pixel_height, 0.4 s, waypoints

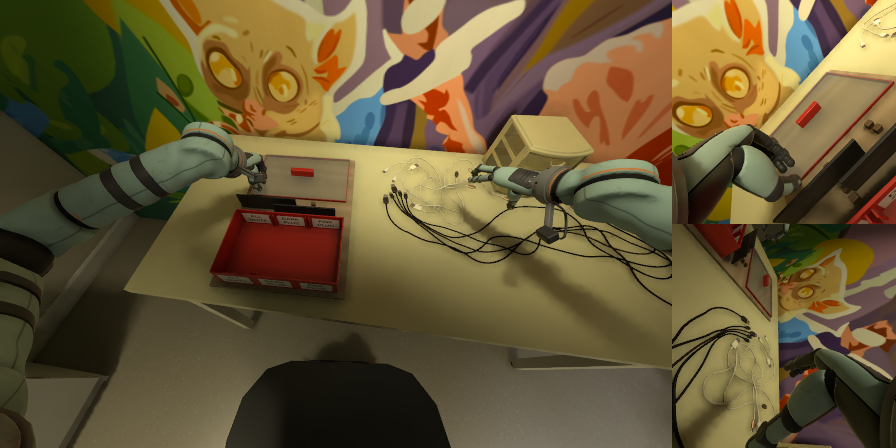R 348 392 342, 22 89 40, -68 -15 72, 81, tips 13 -10 103, 18 89 104, 3 90 105. L -194 425 401, -1 100 0, -11 0 -99, 11, tips 13 -27 104, 18 -50 105, 3 -53 105. Base. Head 2 44. Camera 533, -1 84 55, 100 1 0

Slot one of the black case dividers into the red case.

R491191141t500500500i500500500m500500500 L262190086500500500502t500501500i500498500m500500501 B500500500 E499499
